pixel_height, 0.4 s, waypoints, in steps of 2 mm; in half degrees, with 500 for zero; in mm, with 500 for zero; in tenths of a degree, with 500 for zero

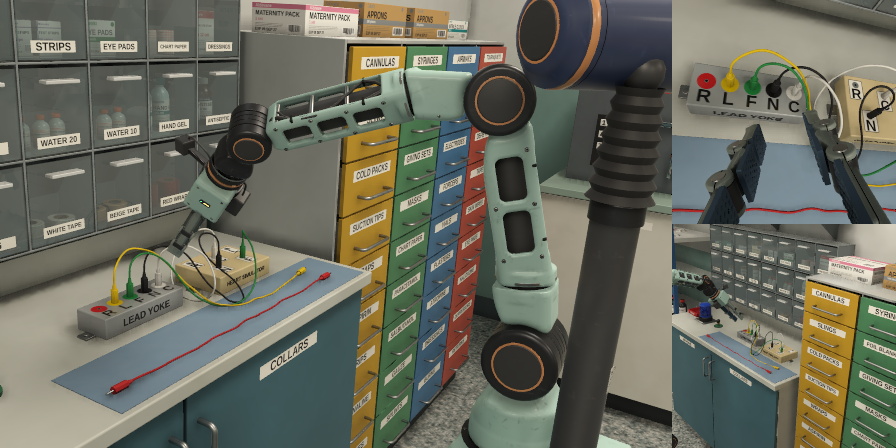R -240 372 1110, -45 74 49, 27 -41 87, 40. Base. Camera 1431, 2 29 96, 100 -6 0

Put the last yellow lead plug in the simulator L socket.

R227226528535475453499 B500500500
